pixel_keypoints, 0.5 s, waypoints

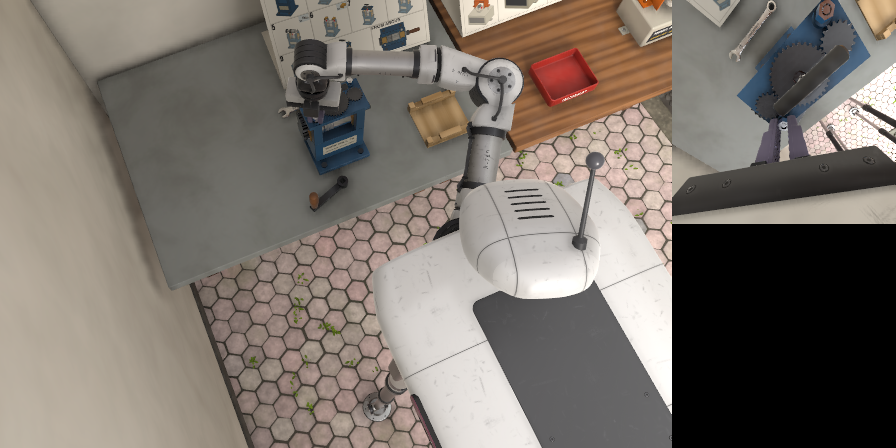R -46 -240 1529, 1 34 94, 99 12 -6, 12. Base. Camera 1587, -1 -34 -94

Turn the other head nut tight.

R476297501478334502480345499 B500500500
